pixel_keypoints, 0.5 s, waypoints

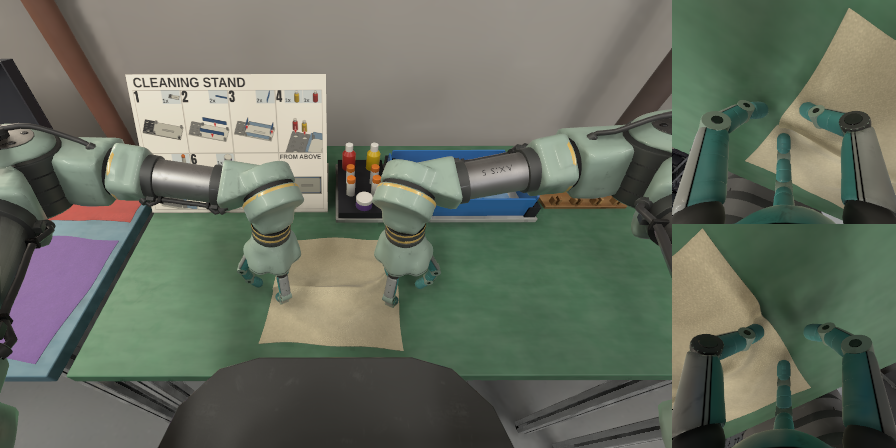R 124 114 585, 12 66 74, 49 61 -62, 52, tips 0 -34 146, 29 17 147, -29 17 146. L -120 113 596, -12 66 74, 50 -60 62, 42, tips 0 29 146, 25 -14 146, -25 -15 147. Base. Head 0 48. Camera 537, 0 -67 -75

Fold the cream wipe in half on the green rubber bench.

R563532517t500501500i500500500m500500501 L436530502448568504426605498t500501500i500500500m500501500 B500500500 E500500
